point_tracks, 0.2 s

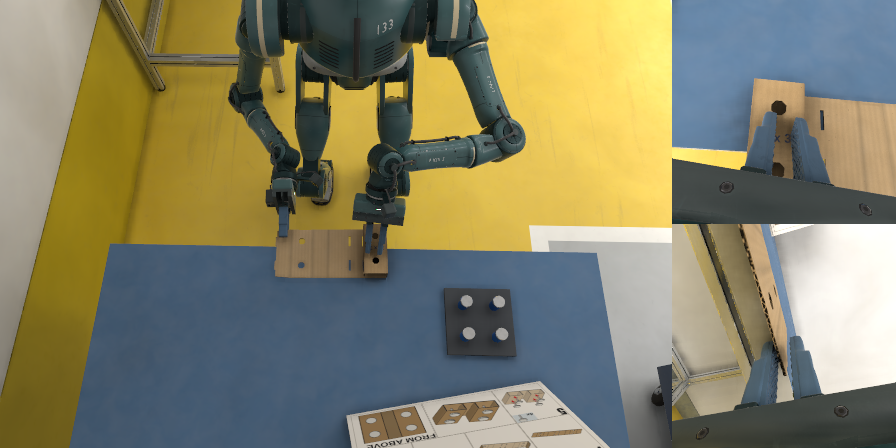R -125 24 1240, 2 93 -37, -2 -37 -93, 13. L 87 54 1171, -8 89 44, -99 -12 7, 16. Base. Camera 1162, -2 -37 -93
0: (283.7, 187.8, 1.285)
1: (283.6, 235.4, 1.256)
2: (282.0, 230.5, 1.225)
10: (379.4, 198.3, 1.118)
11: (365.3, 245.7, 1.173)
12: (381.2, 247.7, 1.170)
base: (0.000, 0.000, 0.000)

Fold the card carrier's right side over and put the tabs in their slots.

0: (283.7, 188.0, 1.285)
1: (283.2, 234.6, 1.250)
2: (282.3, 231.7, 1.231)
10: (379.0, 199.8, 1.122)
11: (365.0, 246.6, 1.178)
12: (380.7, 248.7, 1.175)
